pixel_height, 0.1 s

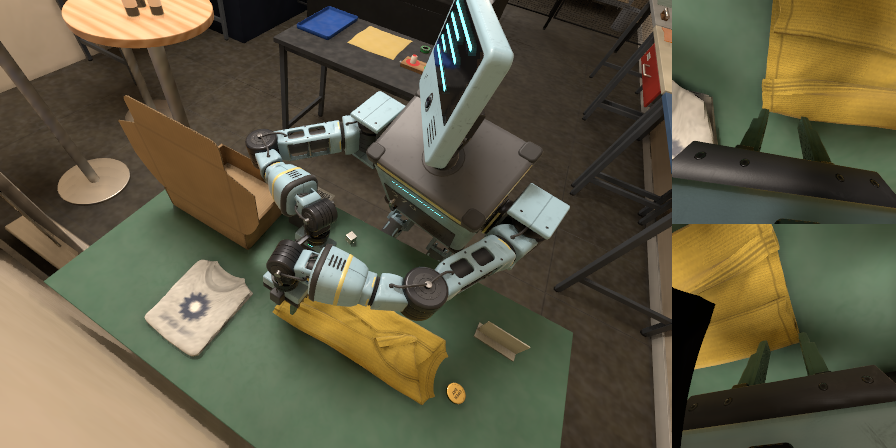R 17 848 461, -4 99 -13, -83 4 55, 41. L -51 841 323, -2 99 -13, 84 -6 -54, 42. Base. Camera 900, 8 81 58, 99 -10 0

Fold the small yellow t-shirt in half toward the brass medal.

R311262051499500501500 L280302053498501501500 B500500500
